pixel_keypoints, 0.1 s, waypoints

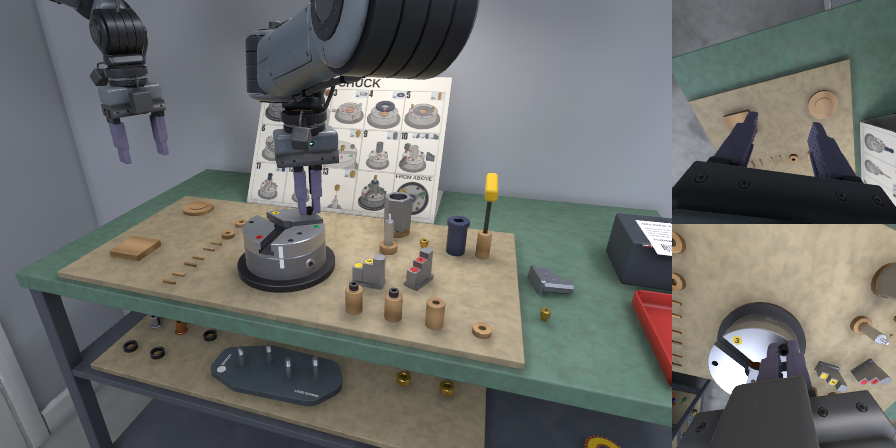R -44 -32 715, 3 91 42, 98 -11 17, 12. L -363 -136 823, 2 90 43, 69 -33 65, 62. Base. Camera 382, -2 -90 -43

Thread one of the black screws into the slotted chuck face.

R468361502466469507477469498 L294293500 B501500500
